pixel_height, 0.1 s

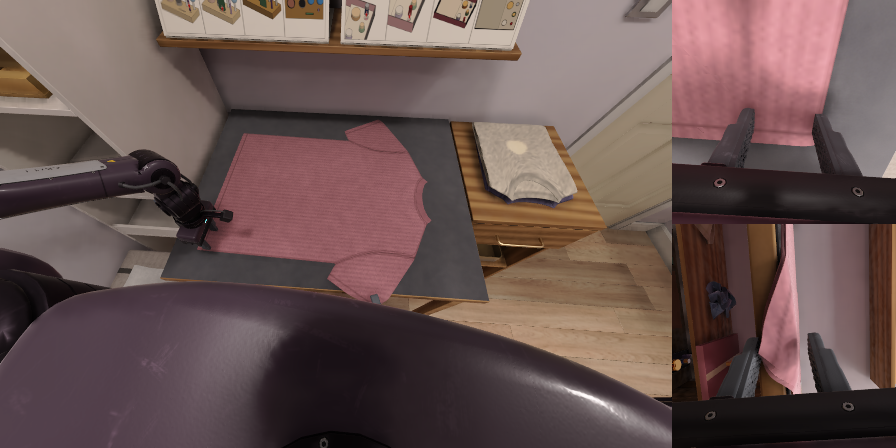R 103 661 114, -25 6 97, -1 -100 6, 40. L -373 636 294, -13 99 2, -11 0 -99, 50. Base. Head 11 62. Camera 661, 0 88 47, 100 0 0

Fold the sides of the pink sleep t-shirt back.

R373301000500500500488
